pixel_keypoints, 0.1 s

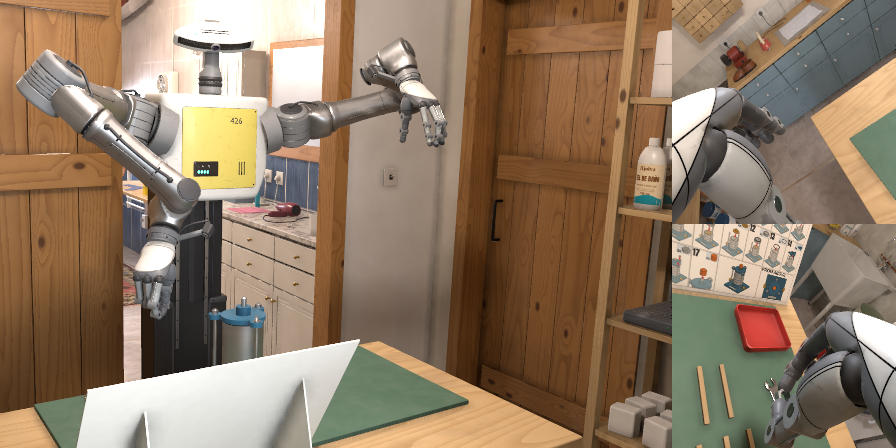R -354 184 1437, -3 99 17, -13 16 -98, 1, tips 18 38 122, 19 62 124, 7 49 67, -11 47 60. L 198 -210 1770, -4 99 16, -56 -16 81, 104, tips 9 10 133, 25 -112 135, 7 -113 135, -11 -113 131. Base. Camera 626, 4 -99 -16

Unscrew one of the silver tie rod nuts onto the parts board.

R313587503316672500311676505t500508498i500493497m500499501 L581299500563370500595375500 B500500500
